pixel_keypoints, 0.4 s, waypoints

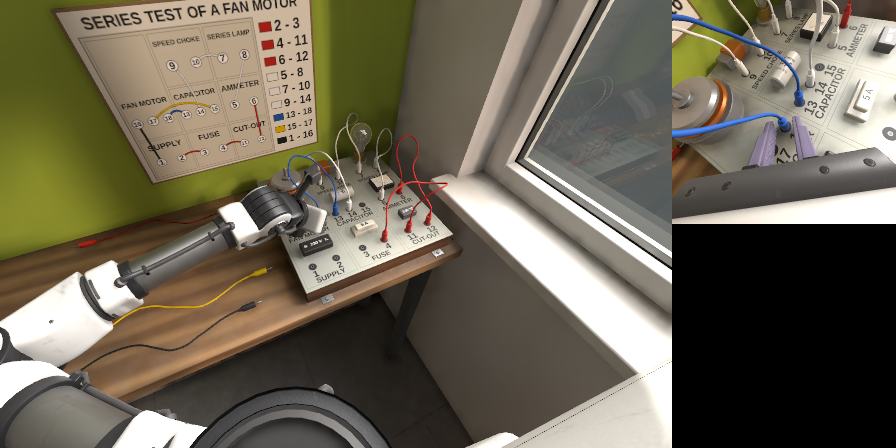R -46 -19 702, 30 1 95, 90 32 -29, 24. Base. Camera 566, 0 -68 -74

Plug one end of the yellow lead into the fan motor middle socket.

R447464326452480358474484368 B500500500
